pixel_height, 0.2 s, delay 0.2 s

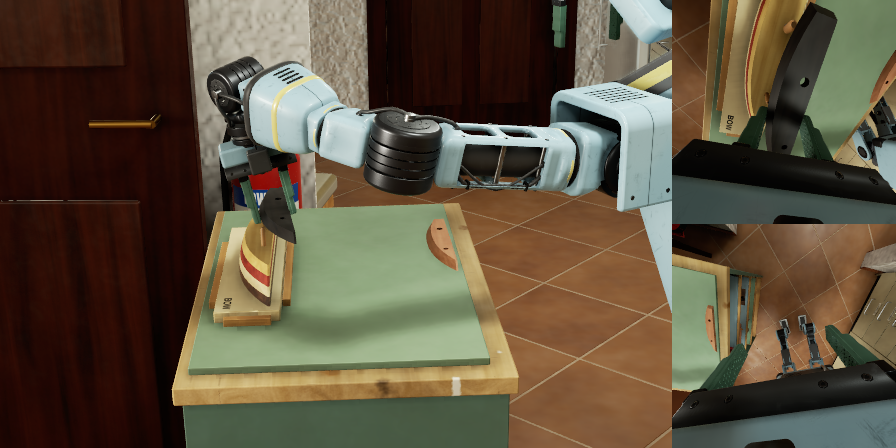R 436 404 1992, 0 100 0, 90 0 44, 110. L -117 593 1651, 21 98 3, 97 -21 13, 46. Base. Camera 737, -1 35 94, 100 3 0

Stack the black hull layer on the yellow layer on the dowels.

R587035333 L273207144500503499490 B500500500
